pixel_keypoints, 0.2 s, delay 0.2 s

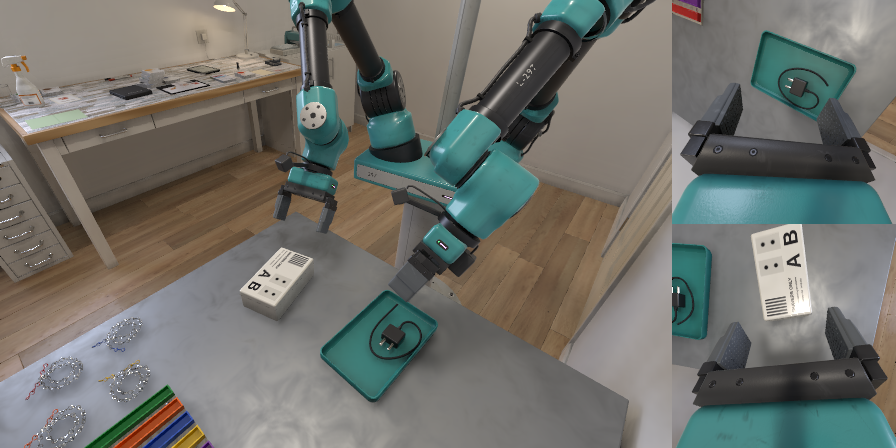R -74 -7 713, -29 96 -1, -89 -27 37, 94. L 123 89 547, -56 74 37, 46 -9 88, 94. Camera 547, 0 -80 -61

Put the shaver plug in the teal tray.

done
